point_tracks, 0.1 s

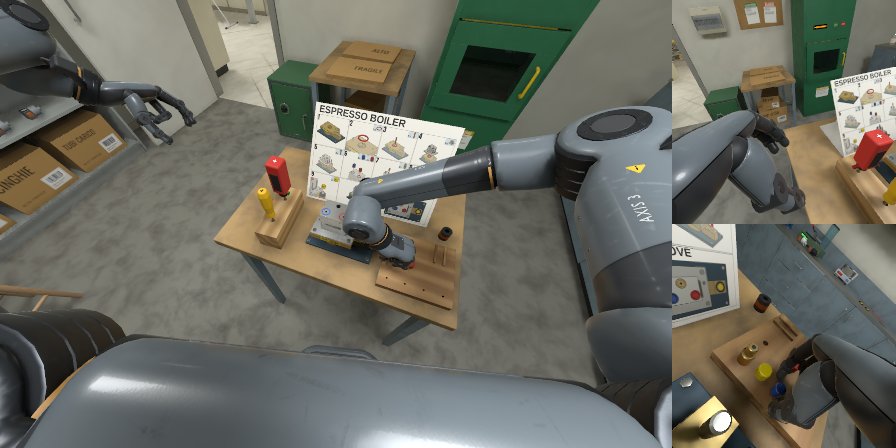R 158 97 626, 0 56 83, 99 10 -7, 16, tips 17 23 124, 25 68 125, 6 44 74, -13 41 67. L -383 -231 541, 48 60 64, -30 79 -53, 61, tips 17 -8 124, 27 -85 125, 6 -86 124, -13 -40 67. Base. Head 5 56. Camera 1433, 0 -56 -83
0: (402.5, 235.4, 0.527)
1: (385.2, 256.8, 0.628)
2: (398.2, 258.3, 0.625)
3: (0.017, 0.023, 0.124)
4: (0.025, 0.068, 0.125)
5: (0.006, 0.044, 0.074)
6: (-0.013, 0.041, 0.067)
10: (122.7, 76.7, 0.464)
11: (164.8, 137.3, 0.519)
12: (187.3, 118.3, 0.562)
13: (0.017, -0.008, 0.124)
14: (0.027, -0.085, 0.125)
15: (0.006, -0.086, 0.124)
16: (-0.013, -0.040, 0.067)
base: (0.000, 0.000, 0.000)
head: (0.093, 0.977)

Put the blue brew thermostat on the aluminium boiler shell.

0: (402.5, 235.4, 0.527)
1: (386.5, 257.0, 0.627)
2: (396.8, 258.1, 0.626)
3: (0.017, 0.029, 0.124)
4: (0.025, 0.062, 0.125)
13: (0.017, -0.008, 0.123)
16: (-0.013, -0.041, 0.066)
